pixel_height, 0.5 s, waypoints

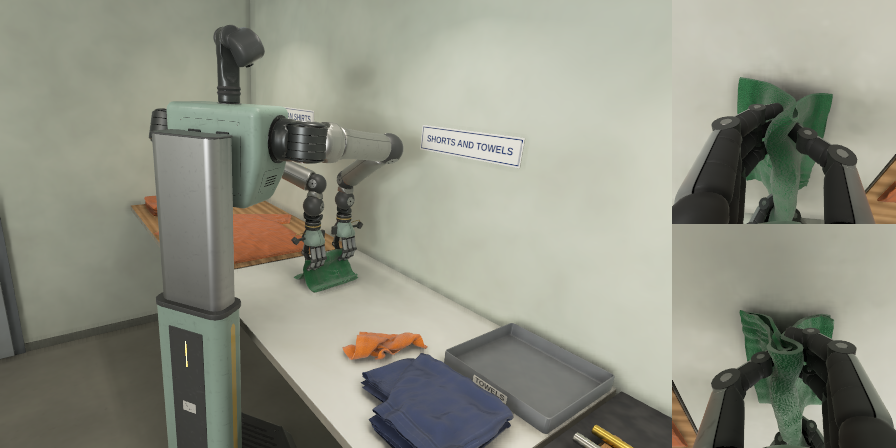R 55 641 1638, 1 100 0, 65 -1 -76, 9, tips 0 -11 143, 23 10 146, 0 15 147, -23 10 145. L -62 643 1531, 0 100 1, -64 0 77, 9, tips 0 12 143, 23 -10 145, 0 -15 147, -23 -10 145. Base. Camera 722, 1 30 95, 100 -5 0

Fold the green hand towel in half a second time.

R342245120500504500491t500509496i500497499m500491497r500497499 L311253119500504500491t500490496i500504499m500508497r500504498 B500500500
